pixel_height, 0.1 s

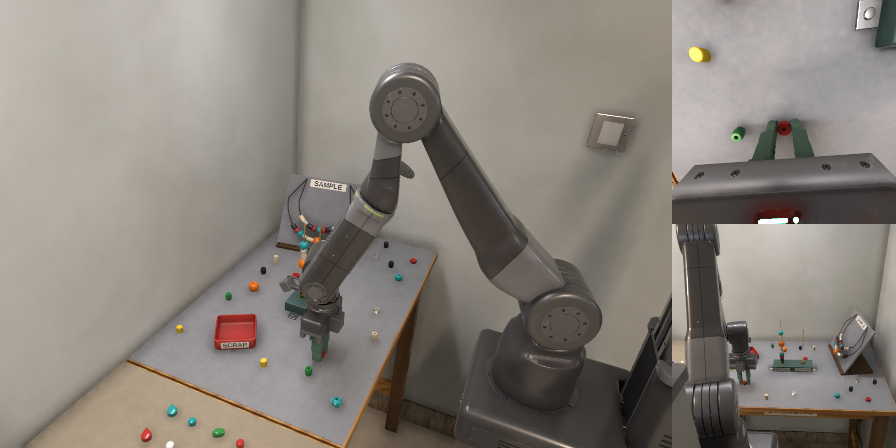R 5 735 799, 0 100 0, 40 0 92, 20. Base. Camera 748, 3 47 88, 100 -5 0

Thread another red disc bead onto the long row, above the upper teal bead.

R319346023500500500496 B500500500
